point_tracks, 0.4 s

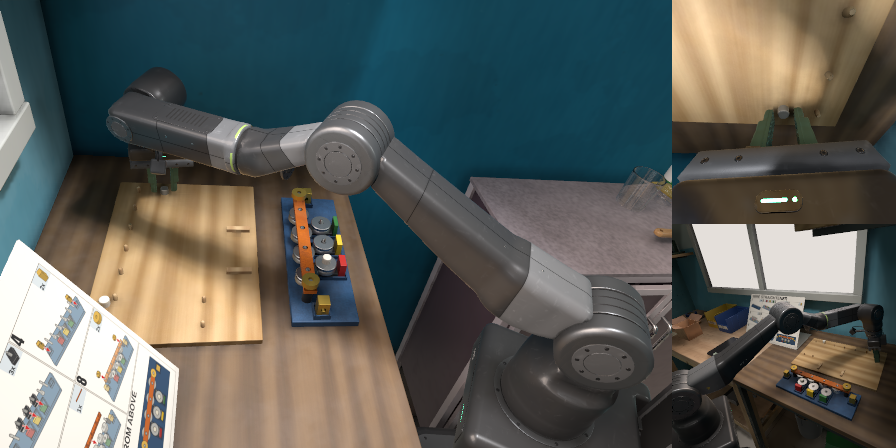R -347 -80 975, -23 59 77, -94 8 -34, 27. Base. Camera 1509, 17 -75 -64
0: (159.6, 140.4, 0.882)
1: (175.0, 183.0, 0.982)
2: (150.4, 184.2, 0.967)
base: (0.000, 0.000, 0.000)

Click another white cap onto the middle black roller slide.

0: (160.2, 143.6, 0.887)
1: (175.4, 185.6, 0.987)
2: (150.9, 186.9, 0.971)
